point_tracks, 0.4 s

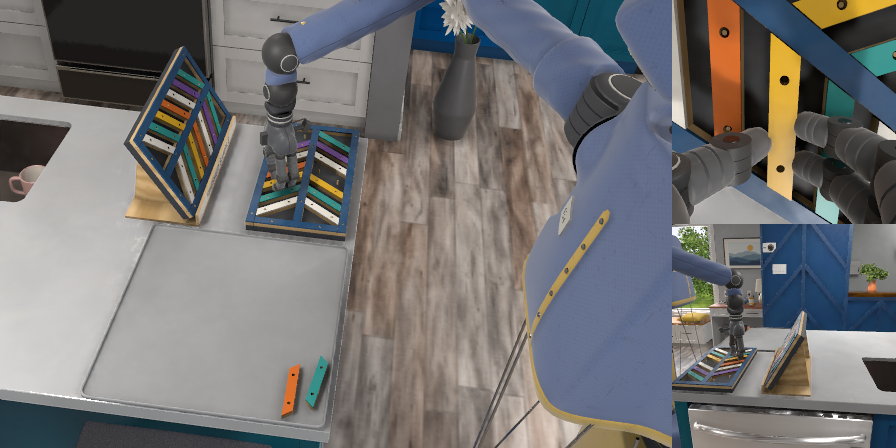R -145 -115 1866, -7 74 67, 47 62 -63, 14, tips 0 -21 176, 15 16 178, -15 17 178. Base. Camera 2149, 6 -74 -67
0: (278.5, 139.4, 1.785)
1: (275.0, 174.0, 1.876)
2: (280.7, 181.8, 1.855)
3: (0.000, -0.021, 0.176)
4: (0.015, 0.016, 0.178)
5: (-0.015, 0.017, 0.178)
base: (0.000, 0.000, 0.000)

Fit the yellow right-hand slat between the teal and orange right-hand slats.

0: (278.4, 139.9, 1.786)
1: (274.1, 173.5, 1.880)
2: (281.2, 183.4, 1.853)
3: (0.000, -0.025, 0.176)
4: (0.015, 0.020, 0.178)
5: (-0.015, 0.021, 0.178)
